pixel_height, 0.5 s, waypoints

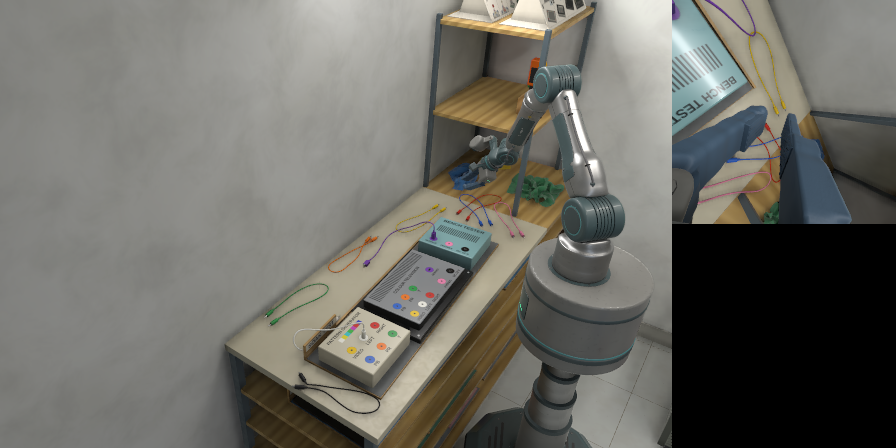R 492 1083 1943, -42 74 52, 2 -57 82, 23. Base. Camera 1325, -1 55 83, 100 2 0

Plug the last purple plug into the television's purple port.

R449185237516444488500 B500500500
